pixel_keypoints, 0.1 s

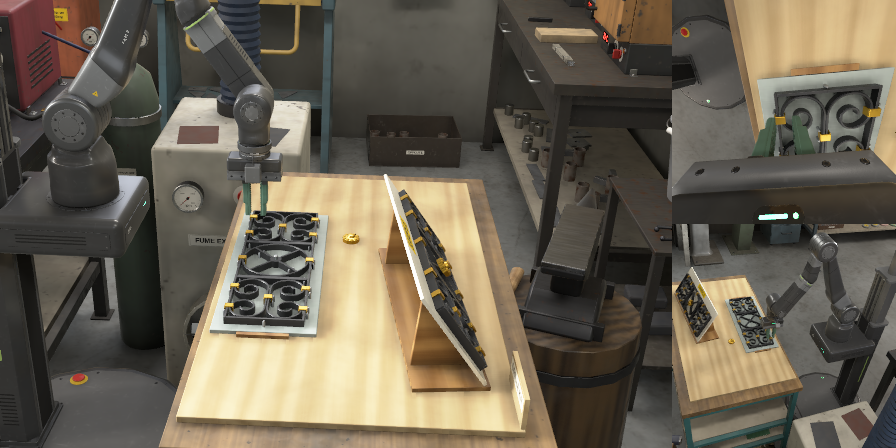R -169 -32 1871, -2 90 44, 100 3 -2, 21. Base. Camera 858, 3 -90 -44

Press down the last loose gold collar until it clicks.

R424400501414478501433479501 B500500500
